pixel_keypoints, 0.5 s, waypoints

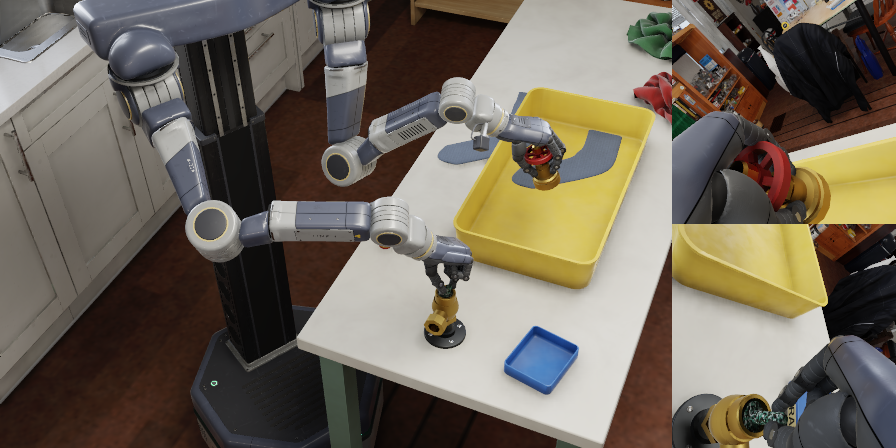R 212 114 1727, 14 81 57, 87 -38 32, 2, tips 15 34 124, 16 56 126, 7 45 64, -10 42 57, -22 41 52. L 413 -110 1833, 37 70 61, -93 25 28, 20, tips 16 -30 123, 21 -65 124, 4 -65 123, -13 -64 122, -28 -66 110. Base. Camera 1405, -7 -74 -67

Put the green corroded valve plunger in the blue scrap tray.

R606513500604594499617584501t500493500i499510499m500499504r500500503l500498502 L689348499697419498710414500t501479493i499513497m500504498r500499500l500500500 B500500500
